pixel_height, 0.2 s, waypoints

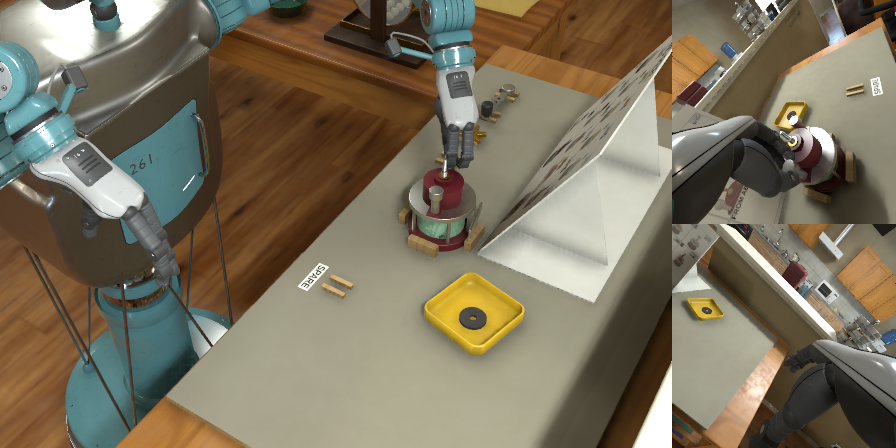R -247 629 641, 0 100 0, 83 0 -55, 96, tips 15 -12 123, 21 106 124, 4 106 125. L 157 812 1022, 1 100 -1, -21 1 98, 13, tips 15 -33 124, 24 -61 125, 6 -61 125. Base. Camera 944, -2 68 73, 100 3 0

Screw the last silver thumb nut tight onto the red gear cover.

R127248316t500500500 L450155133500500500487t501493498i499503499m500503499 B500500500
